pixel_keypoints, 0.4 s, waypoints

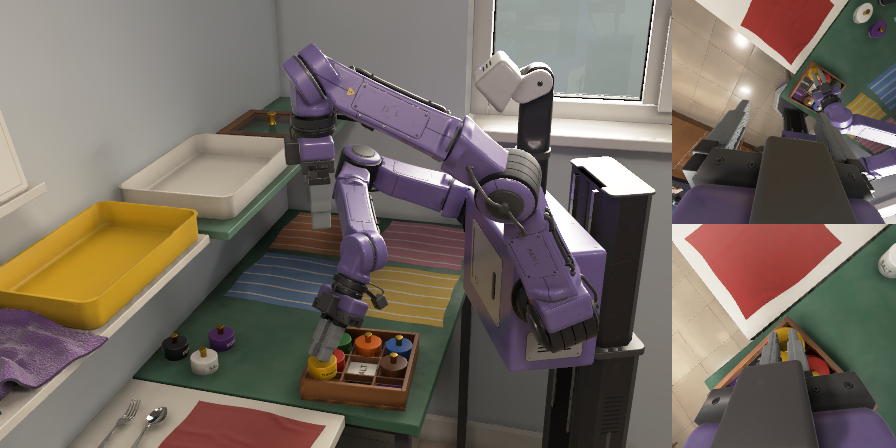R -30 246 1498, -40 92 -1, -67 -29 69, 14. L -29 -26 1225, 3 91 41, -11 -41 91, 94. Base. Camera 1709, -3 -91 -41

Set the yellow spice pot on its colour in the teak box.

R508612503487701506481694500 L478364500 B500500500
